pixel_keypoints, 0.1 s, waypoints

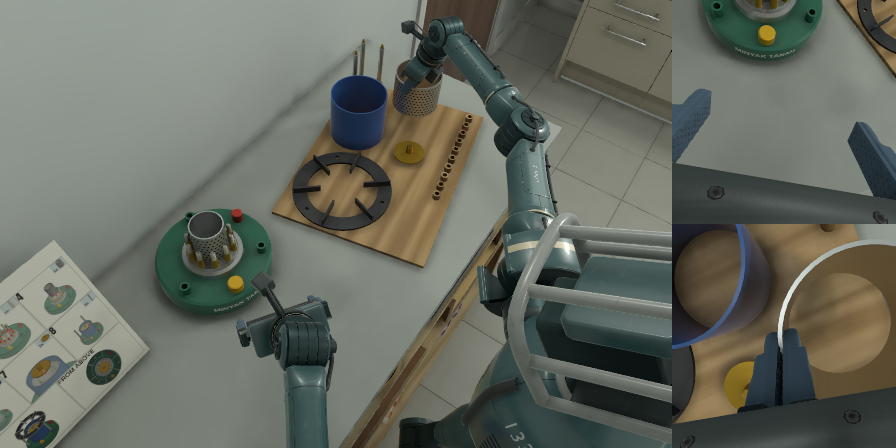R 176 -337 1461, -30 38 87, 59 -65 48, 2. L -95 148 962, -25 -5 97, 93 -30 23, 110. Base. Camera 1127, 2 -59 -81

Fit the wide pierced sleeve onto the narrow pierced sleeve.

R593210426567265432571260430 L454657500478613500403654500 B500500500
